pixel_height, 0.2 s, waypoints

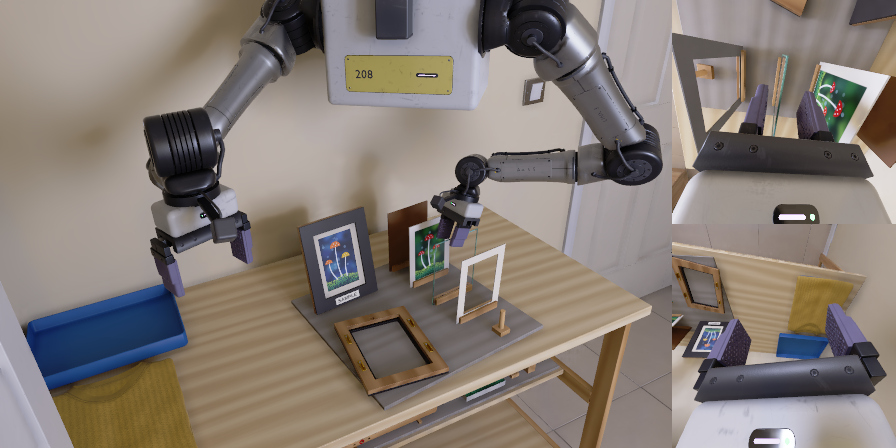R -194 374 595, 2 100 -3, -73 -1 -68, 94. L 237 661 1123, -30 94 -17, -50 0 87, 38. Base. Camera 854, -3 47 88, 100 7 0

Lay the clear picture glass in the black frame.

R208266480 L450237193500500500462 B500500500
